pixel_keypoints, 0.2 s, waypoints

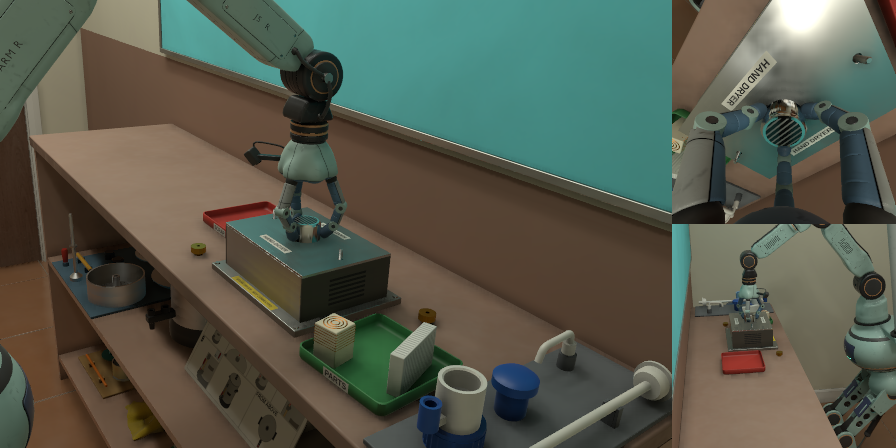R -50 6 1062, -5 93 36, 61 -26 75, 45, tips 0 -30 146, 26 15 146, -27 16 146. Base. Camera 502, 6 -93 -36

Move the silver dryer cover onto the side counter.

R471398499459508505478497494t500526488i469482481m531481481 B500500500
